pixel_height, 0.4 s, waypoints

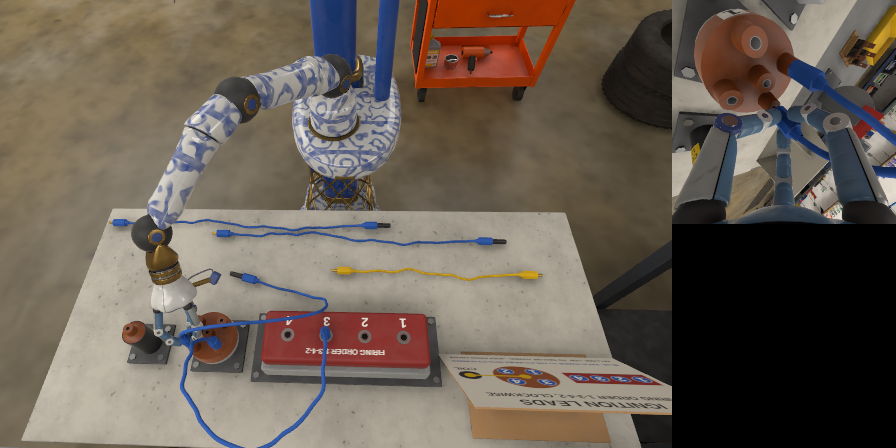R -355 860 244, 12 80 -59, -3 -59 -80, 15, tips 0 -12 144, 13 5 145, -18 10 144. Base. Camera 1014, -3 85 52, 100 3 0

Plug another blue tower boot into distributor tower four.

R190339133500500500498t500514492i465490474m535482473 B500500500
